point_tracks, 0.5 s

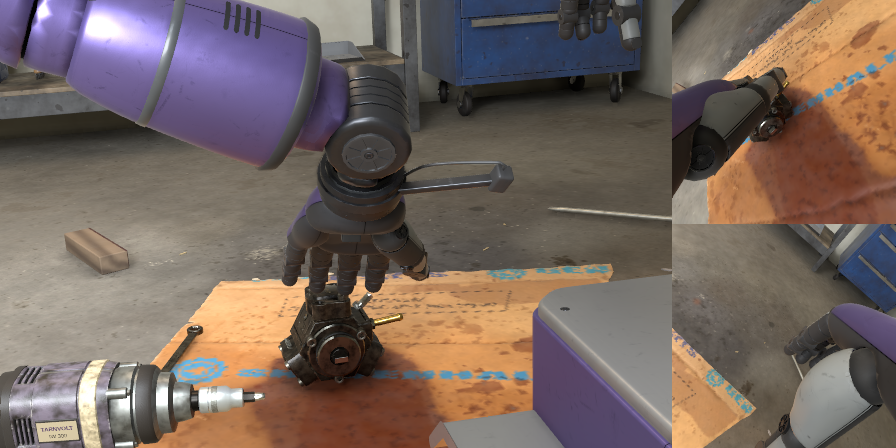R 403 -297 1349, 6 95 29, -16 -28 95, 168, tips 26 -19 216, 37 183 218, 7 183 219, -22 184 213, -49 181 180. L 43 159 1063, -1 97 22, 7 22 -97, 52, tips 97 -182 130, 47 -251 169, 9 -269 179, -31 -253 170, -70 -215 149. Camera 598, -6 -95 -30
0: (600.6, -53.0, 1.314)
1: (627.8, 33.9, 1.260)
2: (572.8, 24.9, 1.438)
3: (0.026, -0.019, 0.216)
4: (0.037, 0.183, 0.218)
5: (0.007, 0.183, 0.219)
6: (-0.022, 0.184, 0.213)
7: (-0.049, 0.181, 0.180)
10: (372.3, 258.5, 1.036)
11: (374.0, 366.0, 1.028)
12: (367.4, 343.9, 1.098)
13: (0.097, -0.182, 0.130)
14: (0.047, -0.251, 0.169)
15: (0.009, -0.269, 0.179)
16: (-0.031, -0.253, 0.170)
17: (-0.070, -0.215, 0.149)

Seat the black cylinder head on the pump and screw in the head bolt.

0: (600.5, -53.0, 1.314)
1: (627.8, 33.8, 1.260)
2: (572.7, 25.0, 1.438)
3: (0.026, -0.018, 0.216)
4: (0.037, 0.182, 0.218)
10: (364.0, 258.9, 1.042)
11: (365.9, 366.0, 1.031)
12: (359.6, 345.4, 1.101)
13: (0.097, -0.181, 0.131)
15: (0.007, -0.266, 0.181)
17: (-0.070, -0.214, 0.149)
